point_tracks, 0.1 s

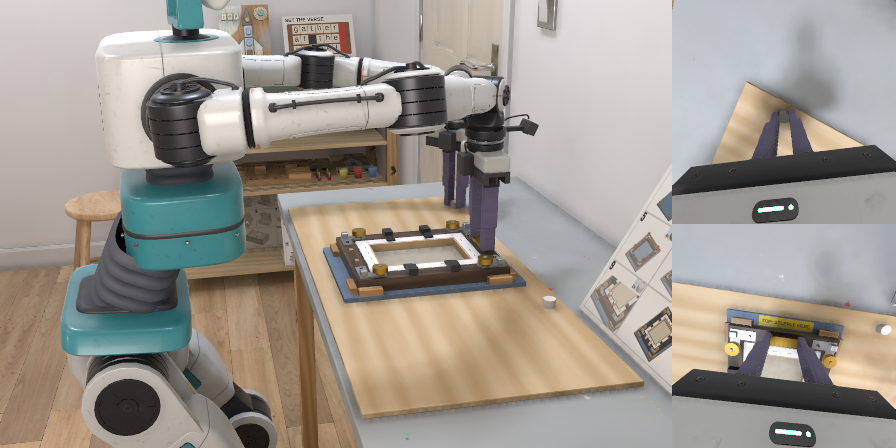R 261 25 1449, 3 94 33, 16 32 -93, 49. L 259 -51 1757, 2 94 34, 73 21 -65, 19. Base. Camera 1350, -3 -94 -33
0: (483.1, 172.3, 1.409)
1: (474.6, 230.4, 1.481)
2: (487.4, 243.5, 1.417)
10: (455.5, 145.7, 1.717)
11: (461.3, 201.2, 1.744)
12: (446.6, 197.8, 1.769)
base: (0.000, 0.000, 0.000)

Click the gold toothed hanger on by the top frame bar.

0: (483.0, 174.5, 1.411)
1: (473.8, 231.5, 1.487)
2: (488.1, 246.6, 1.414)
10: (455.6, 145.8, 1.717)
11: (457.9, 200.5, 1.751)
12: (450.2, 198.6, 1.764)
